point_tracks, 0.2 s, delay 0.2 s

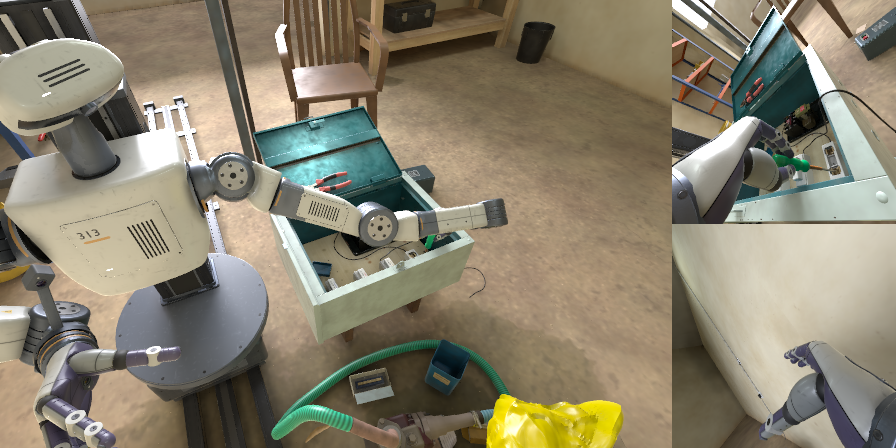R -207 180 365, 100 2 -7, -7 36 -93, 96, tips 15 -12 123, 21 106 124, 4 106 125, -13 107 122, -28 104 102. L 306 35 1083, -23 69 69, 63 65 -44, 9, tips 15 -34 124, 23 -55 124, 7 -61 126, -10 -43 56, -22 -41 51. Base. Camera 1200, -2 -70 -71
0: (35.1, 386.3, 0.374)
1: (169.1, 353.4, 0.419)
2: (102.2, 445.0, 0.312)
3: (0.015, -0.012, 0.123)
4: (0.021, 0.106, 0.124)
5: (0.004, 0.106, 0.125)
6: (-0.013, 0.107, 0.122)
7: (-0.028, 0.104, 0.102)
10: (449.6, 206.7, 1.001)
11: (435.6, 237.2, 1.077)
12: (428.7, 231.1, 1.089)
13: (0.015, -0.034, 0.124)
14: (0.023, -0.055, 0.124)
15: (0.007, -0.061, 0.126)
16: (-0.010, -0.043, 0.056)
17: (-0.022, -0.041, 0.051)
base: (0.000, 0.000, 0.000)

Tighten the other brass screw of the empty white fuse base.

0: (34.8, 386.3, 0.374)
1: (168.9, 353.4, 0.419)
2: (101.8, 445.0, 0.311)
10: (449.2, 206.8, 0.999)
11: (434.1, 236.4, 1.078)
12: (429.3, 232.2, 1.086)
13: (0.015, -0.044, 0.121)
14: (0.023, -0.052, 0.123)
15: (0.006, -0.053, 0.123)
